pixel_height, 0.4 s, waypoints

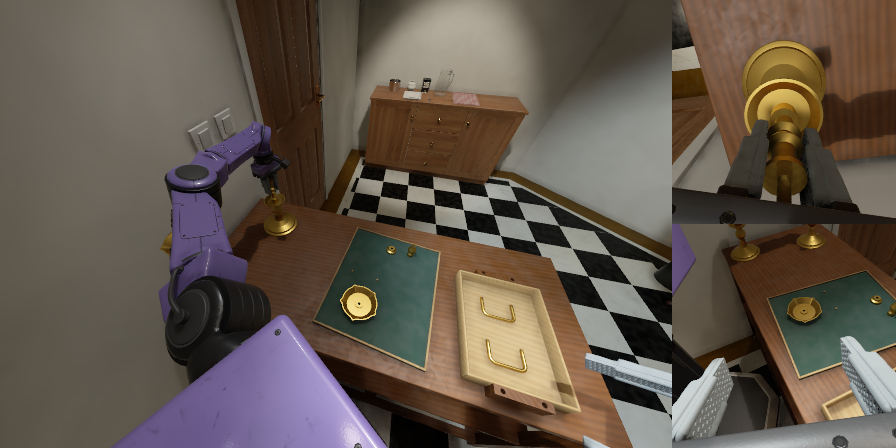R 334 364 32, -65 55 53, 58 -9 81, 94. L -250 534 702, 0 100 0, -57 0 -82, 29. Base. Head 48 46. Camera 734, 0 72 69, 100 0 0

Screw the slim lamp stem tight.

R597403370 L271188200500511500471
